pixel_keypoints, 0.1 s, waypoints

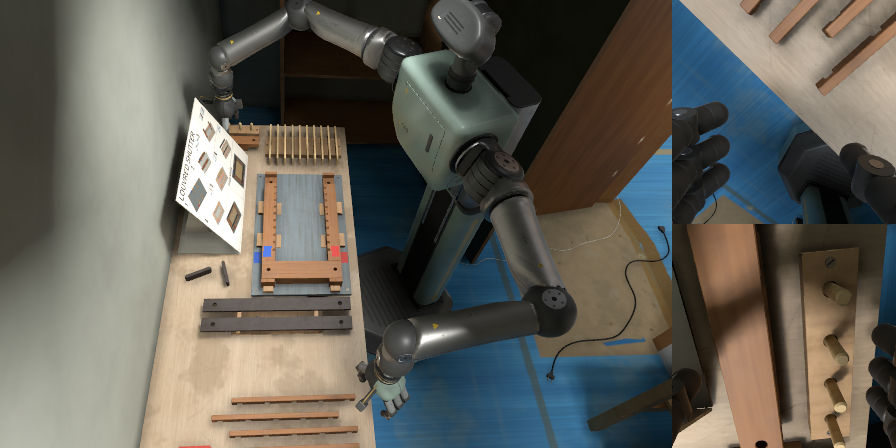R -390 -349 1736, -8 55 83, -4 -83 55, 111, tips 0 -65 145, 23 64 146, 0 64 146, -23 64 146. L 99 403 1149, -9 58 81, -70 -61 36, 72, tips 0 46 145, 23 -44 147, 0 -44 146, -23 -44 147. Base. Camera 1289, 9 -59 -81

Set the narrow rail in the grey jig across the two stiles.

R388317498390372500393337497t500502500i500498500m500498500r500498500 L548725500525726501555773499t500500500i500499500m500500500r500499500 B500500500
